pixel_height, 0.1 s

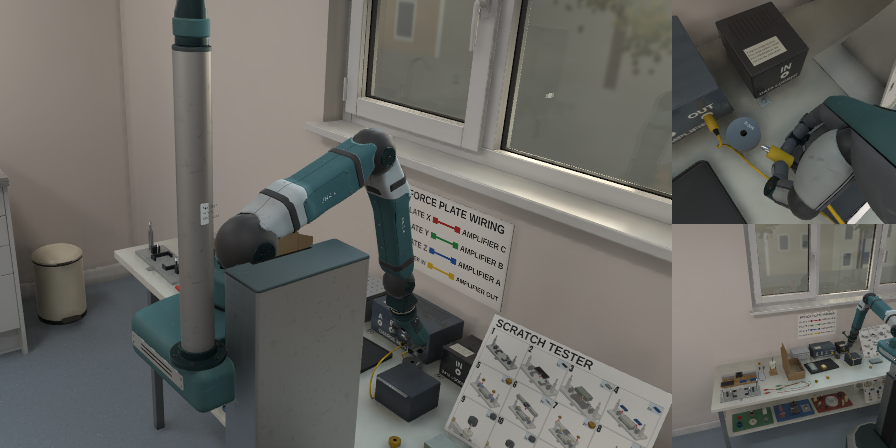R 221 899 1504, -31 80 51, 80 51 -32, 3, tips 18 34 106, 19 58 107, 6 45 63. Base. Camera 1012, 2 36 93, 100 -6 0

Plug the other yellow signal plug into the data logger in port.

R415347112500516505497t501504499i501496498m500499500 B500500500
